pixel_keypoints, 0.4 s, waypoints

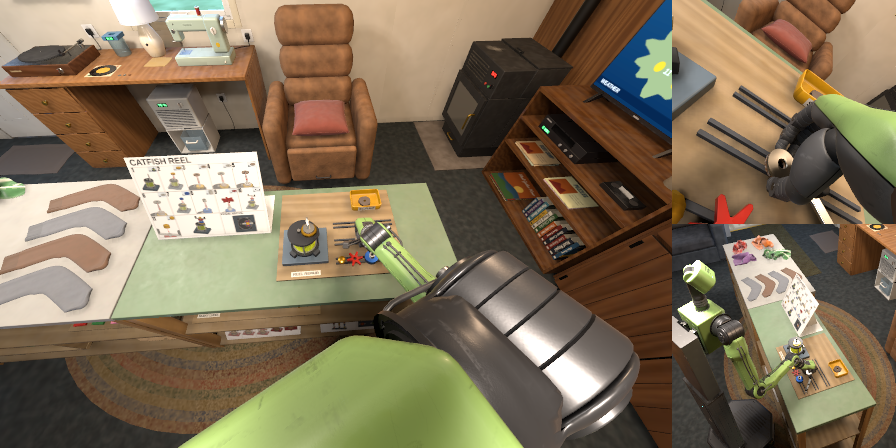R 89 55 849, 0 54 84, -5 -84 54, 30, tips 16 24 124, 23 70 125, 6 70 125, -10 40 60. Base. Head -31 56. Camera 759, 0 -56 -83

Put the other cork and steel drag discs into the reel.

R526493495524526500522513491t499509498i500497499m500493498r500502496 B500500500 E500500
